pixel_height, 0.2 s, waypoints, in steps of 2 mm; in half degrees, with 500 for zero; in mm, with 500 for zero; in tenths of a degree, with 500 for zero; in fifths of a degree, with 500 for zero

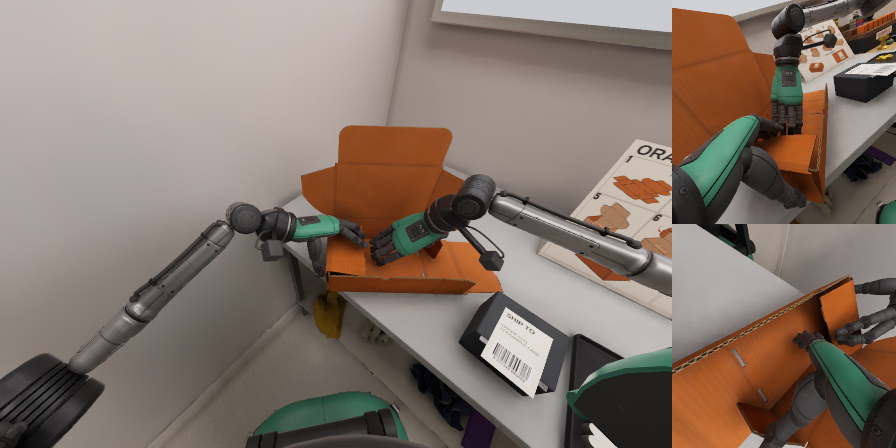R 192 445 325, 27 86 43, -90 39 -21, 96, tips 16 -37 106, 21 130 106, 4 130 108, -13 131 104, -30 124 84. L 21 416 278, 42 90 -14, -81 30 -50, 96, tips 14 8 123, 21 -106 124, 4 -106 125, -12 -106 121, -28 -104 102. Base. Head -9 40. Camera 1279, 2 74 67, 100 -2 0

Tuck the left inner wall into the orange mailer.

R409252410499499495500t499503502i509497503m500500501r500500500l500501499 L339254429509507516500t501503500i500500500r498501500l500500500 B500500500 E500500
